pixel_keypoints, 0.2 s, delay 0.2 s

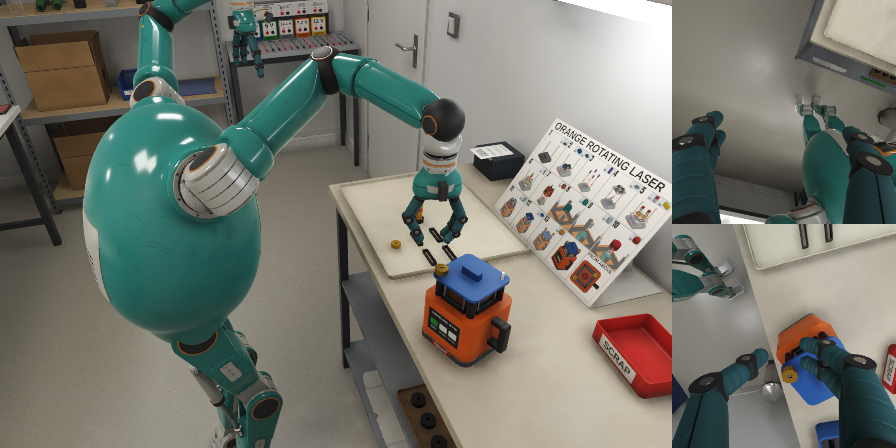R 189 20 963, 3 83 56, 100 -7 4, 34, tips 0 -26 145, 12 25 147, -12 25 146. L -238 -438 1364, 3 83 55, 51 46 -73, 126, tips 0 75 145, 12 -74 147, -12 -74 147. Base. Camera 772, -3 -83 -55

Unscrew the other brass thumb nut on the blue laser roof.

R610450451589527469620540439t500500500i500500500m500500500 L408194500
